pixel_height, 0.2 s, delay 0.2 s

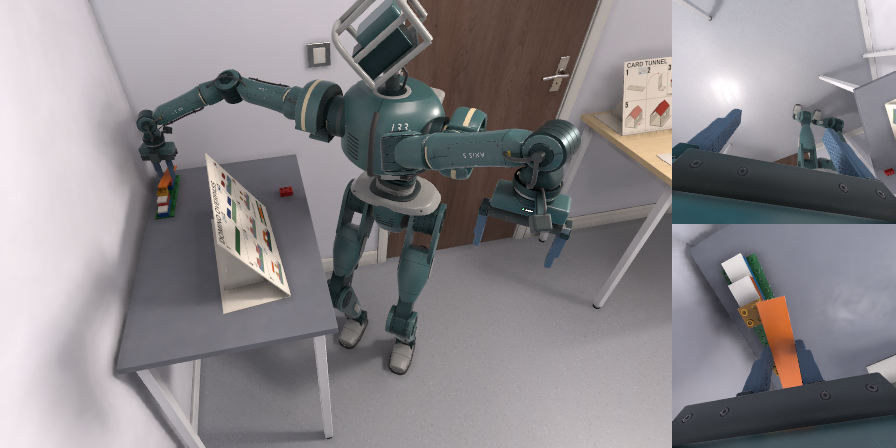R -632 845 1219, 0 100 0, 100 0 1, 31. L 298 528 510, 0 100 0, -89 0 46, 110. Base. Camera 947, -2 67 74, 100 3 0

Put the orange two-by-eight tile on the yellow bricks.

R161177088501479501470 L512248419 B500500500
